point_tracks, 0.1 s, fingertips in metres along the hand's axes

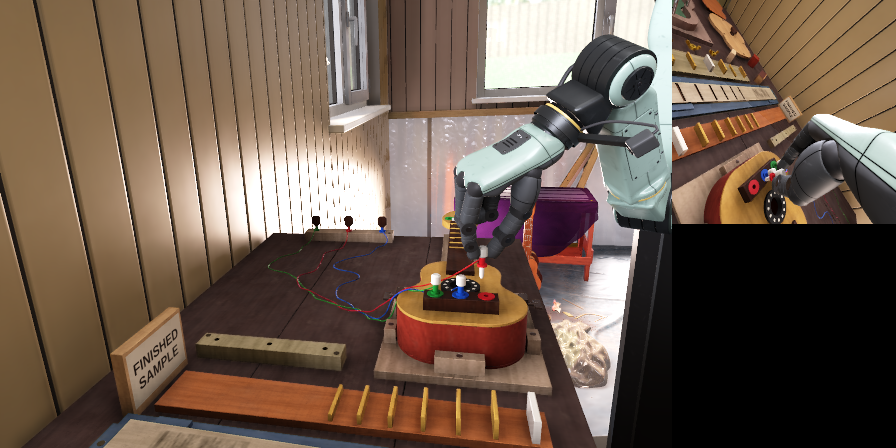R 198 31 650, -6 88 47, -99 1 -15, 0, tips 19 42 148, 22 69 150, 8 54 75, -13 51 68. Base. Camera 397, -5 -96 -28
0: (501.9, 161.7, 0.594)
1: (489.2, 245.7, 0.651)
2: (475.0, 245.9, 0.648)
3 thumb: (0.019, 0.042, 0.148)
4 index: (0.022, 0.069, 0.150)
5 middle: (0.008, 0.054, 0.075)
6 ring: (-0.013, 0.051, 0.068)
base: (0.000, 0.000, 0.000)

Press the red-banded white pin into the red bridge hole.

0: (507.6, 174.4, 0.597)
1: (495.3, 256.7, 0.655)
2: (481.3, 257.1, 0.652)
3 thumb: (0.021, 0.052, 0.145)
4 index: (0.024, 0.058, 0.147)
